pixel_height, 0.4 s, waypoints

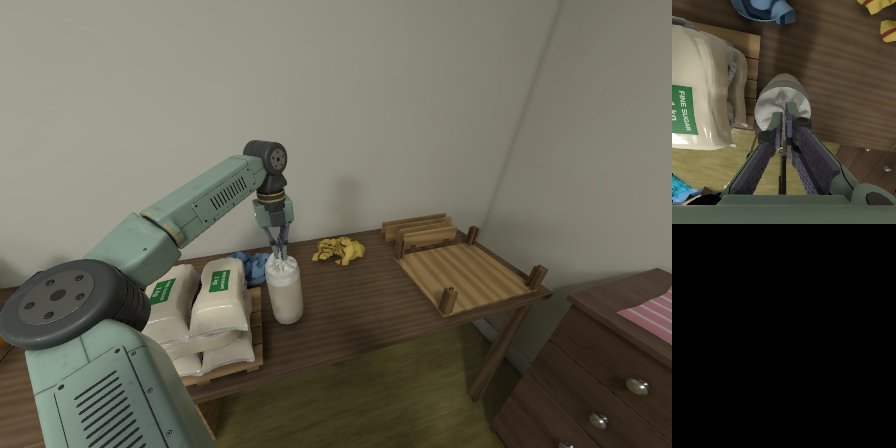R -150 363 508, 0 100 0, 89 0 45, 3. Base. Camera 598, 0 48 88, 100 0 0

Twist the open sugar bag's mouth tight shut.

R279251233500599500540 B500500500
